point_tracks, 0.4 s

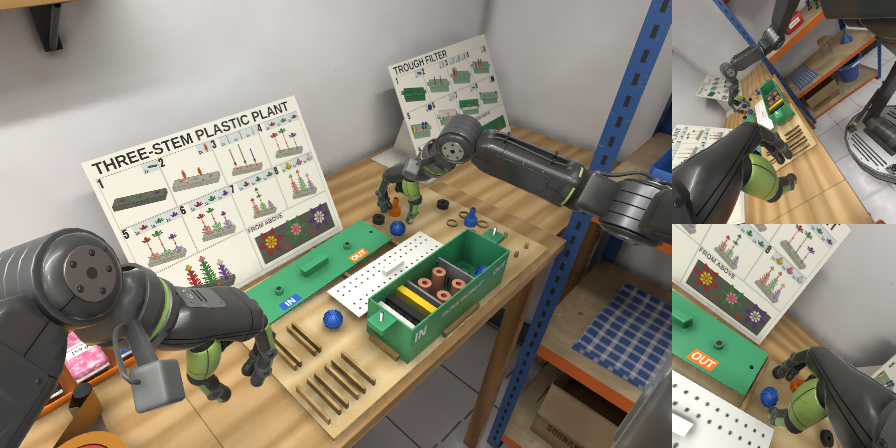R 128 -25 947, 0 81 59, -68 -43 59, 46, tips 15 16 125, 24 77 126, 6 77 125, -10 40 66, -21 39 59. L -101 161 474, 1 81 59, -73 41 -54, 20, tips 15 -30 124, 24 -64 126, 6 -65 126, -10 -40 66, -21 -39 60. Base. Camera 614, 0 -80 -60
0: (401.8, 158.8, 0.876)
1: (409.4, 217.4, 0.928)
2: (385.1, 204.1, 0.967)
3: (0.015, 0.016, 0.125)
4: (0.024, 0.077, 0.126)
5: (0.006, 0.077, 0.125)
6: (-0.010, 0.040, 0.066)
7: (-0.021, 0.039, 0.059)
10: (218.6, 297.0, 0.403)
11: (220.1, 391.2, 0.463)
12: (252.8, 368.5, 0.485)
13: (0.015, -0.030, 0.124)
14: (0.024, -0.064, 0.126)
15: (0.006, -0.065, 0.126)
16: (-0.010, -0.040, 0.066)
17: (-0.021, -0.039, 0.060)
base: (0.000, 0.000, 0.000)

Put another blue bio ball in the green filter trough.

0: (400.7, 169.1, 0.889)
1: (408.4, 226.3, 0.941)
2: (384.3, 212.8, 0.980)
4: (0.024, 0.077, 0.125)
5: (0.006, 0.078, 0.125)
6: (-0.010, 0.040, 0.065)
7: (-0.022, 0.039, 0.059)
10: (218.5, 297.1, 0.403)
11: (220.0, 391.3, 0.463)
12: (252.7, 368.6, 0.485)
13: (0.015, -0.029, 0.124)
14: (0.024, -0.063, 0.126)
